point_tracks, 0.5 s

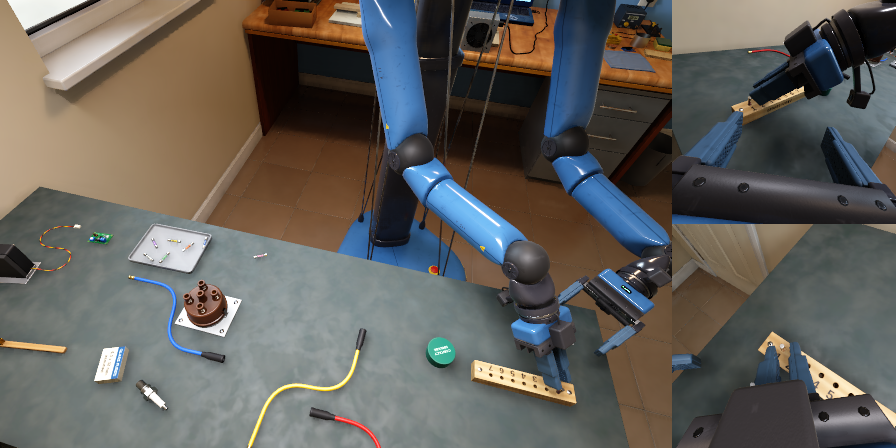R 396 275 646, 33 94 13, -87 35 -35, 16. L 464 196 689, -82 56 -7, -50 -66 55, 94. Base. Camera 708, 3 -66 -75
0: (538.7, 315.7, 0.630)
1: (562.0, 370.9, 0.652)
2: (549.1, 380.9, 0.640)
10: (625.0, 289.2, 0.698)
11: (552.2, 301.9, 0.721)
12: (604.3, 350.9, 0.657)
base: (0.000, 0.000, 0.000)

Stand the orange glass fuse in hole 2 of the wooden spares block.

0: (489.2, 281.7, 0.613)
1: (511.0, 345.9, 0.624)
2: (489.7, 348.6, 0.630)
10: (624.8, 288.9, 0.698)
11: (552.0, 301.7, 0.721)
12: (604.2, 350.6, 0.657)
